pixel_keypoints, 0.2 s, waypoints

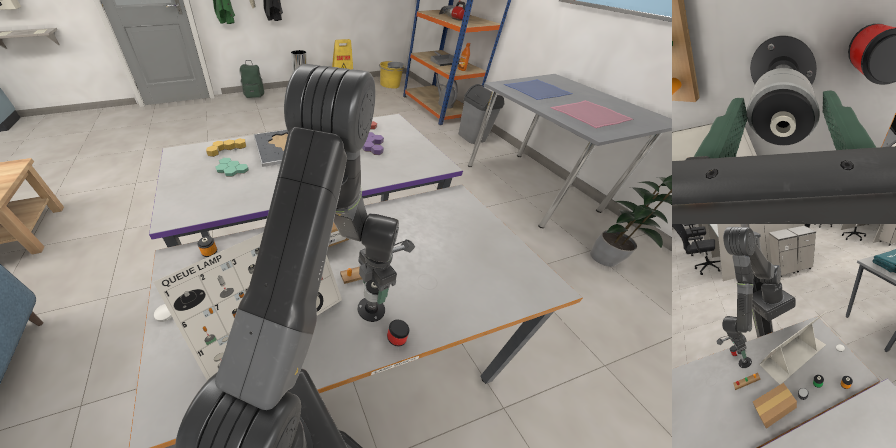R 107 183 871, 1 73 68, 46 61 -65, 65. Base. Head -31 43. Camera 834, 0 -73 -68

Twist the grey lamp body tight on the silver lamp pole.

R540554500524584490550607511 B500500500
